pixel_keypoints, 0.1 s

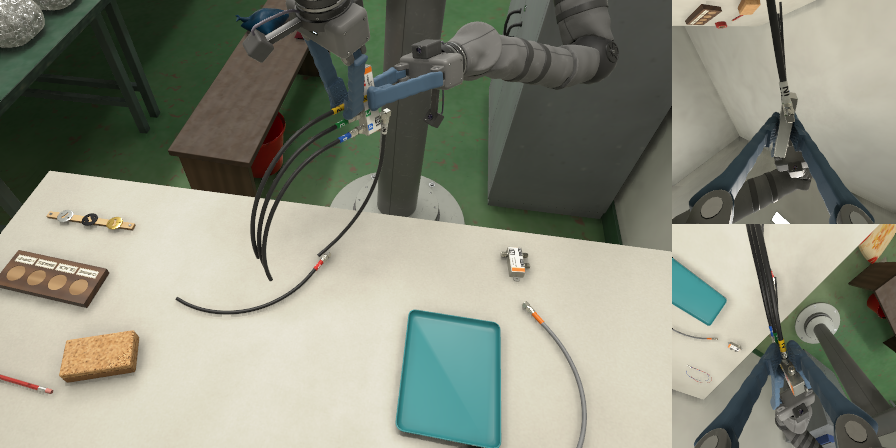R 15 -172 694, 18 50 85, -66 -58 48, 10. L 48 -188 718, -76 43 -49, 63 30 -71, 16. Camera 753, -4 -62 -78

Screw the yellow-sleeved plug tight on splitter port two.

R495214500515323504504313497 L585274501536309509526306493
